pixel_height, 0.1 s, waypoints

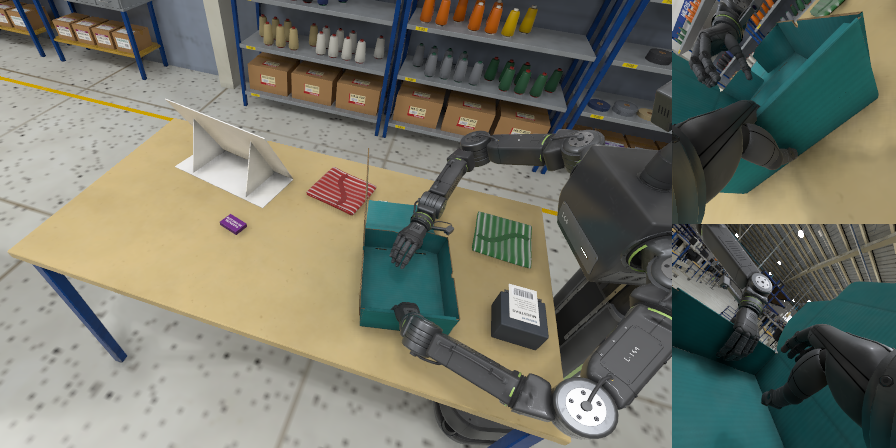R 243 791 627, -35 77 -54, -41 -64 -65, 60, tips 12 3 105, 18 76 105, 3 76 105, -11 76 102, -23 75 92. L 246 878 485, -2 99 12, -6 11 -99, 7, tips 13 -29 104, 17 -46 104, 3 -50 104, -11 -48 102, -25 -48 92. Base. Camera 906, 5 72 69, 100 -7 0

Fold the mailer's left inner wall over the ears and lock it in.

R408240144528498482521t501486499i500513499m500514500r500515500l499513494 L406326019471506499493t504469485i499513494m500505498r501503499l502502499 B500500500
